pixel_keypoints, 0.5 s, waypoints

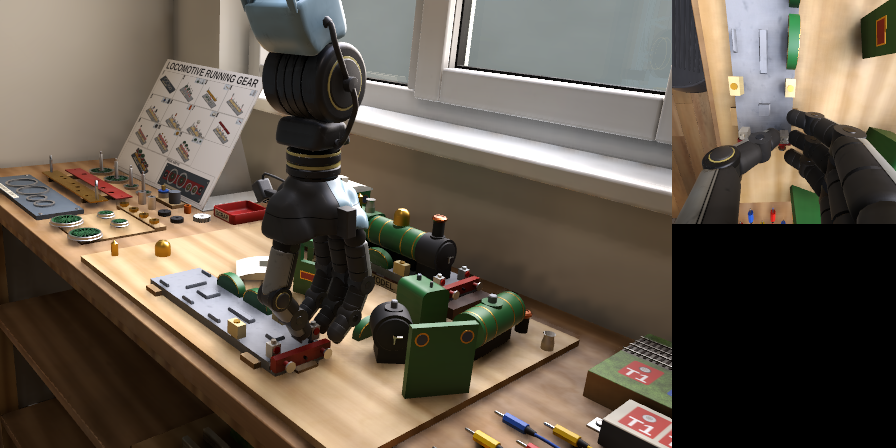R -29 111 771, -2 94 33, 76 -20 62, 8, tips 0 -16 176, 30 12 177, 0 15 178, -30 12 177. Camera 397, 7 -95 -30

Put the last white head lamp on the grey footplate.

R476504503468650506481643500t500502499i500500500m500495498r500500500
